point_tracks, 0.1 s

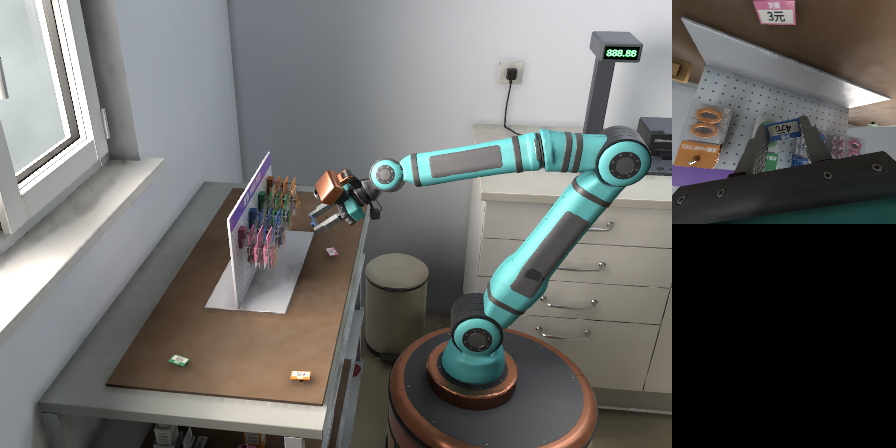R -50 -6 1723, -82 52 23, 30 73 -61, 39. Camera 1768, -1 -88 -48
0: (353.8, 196.2, 1.695)
1: (312.6, 212.5, 1.741)
2: (318.9, 229.0, 1.705)

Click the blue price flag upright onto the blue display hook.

0: (355.4, 206.4, 1.664)
1: (310.0, 217.0, 1.686)
2: (310.6, 222.4, 1.671)
